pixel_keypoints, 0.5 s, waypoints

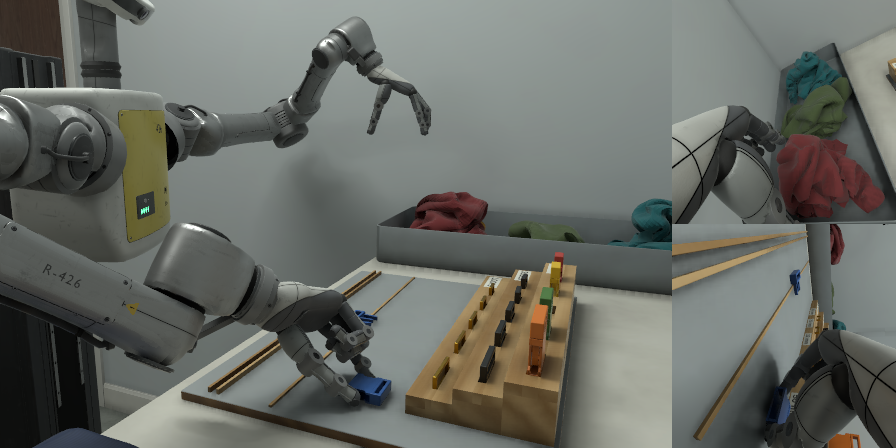R 26 181 643, 65 75 -14, 44 -22 87, 21, tips 14 22 134, 17 71 135, 7 47 76, -11 44 69. L 142 -219 1289, 0 98 19, -100 -1 3, 104, tips 9 10 133, 25 -112 135, 6 -113 135, -11 -113 131. Base. Camera 329, 0 -98 -19

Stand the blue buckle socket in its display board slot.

R477543462547662511546650497t501511498i501489497m500500494r500501495 L561278500 B500500500
